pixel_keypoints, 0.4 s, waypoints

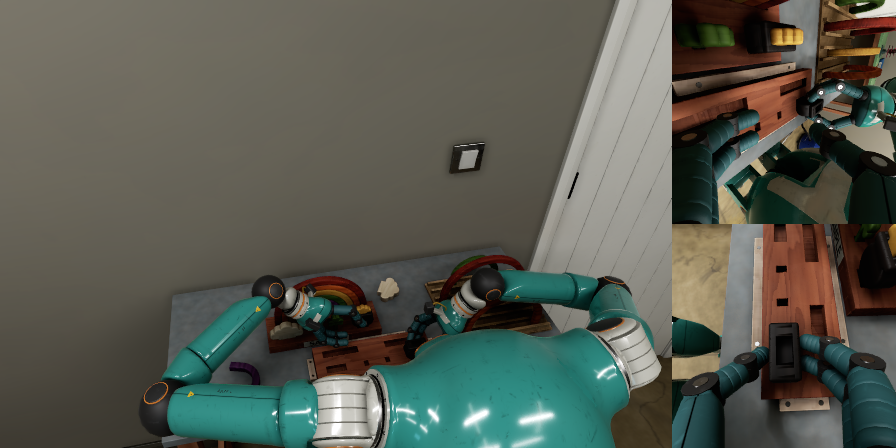R 197 294 1177, -57 69 44, -21 -64 74, 26, tips 0 -22 145, 12 22 146, -12 21 146. L 36 250 1154, 77 45 46, 64 -63 -45, 48, tips 0 33 145, 12 -32 146, -12 -32 146. Base. Camera 1016, -1 -78 -63

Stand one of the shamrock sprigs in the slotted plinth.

R615626488585686486577659491t500499500i500501500m500501500 L438612491483638509458665493t500500500i500500500m500500500 B500500500
